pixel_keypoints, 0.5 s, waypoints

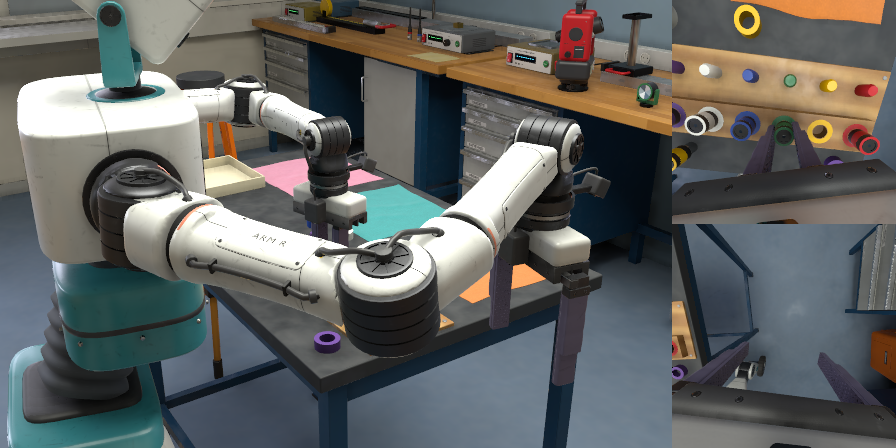R 240 149 961, 2 92 39, 35 36 -87, 128. L -9 97 1353, 2 92 39, 73 25 -63, 31. Base. Camera 628, -2 -92 -39

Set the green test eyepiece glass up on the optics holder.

R699547500 L493487500508590496481573503 B500500500
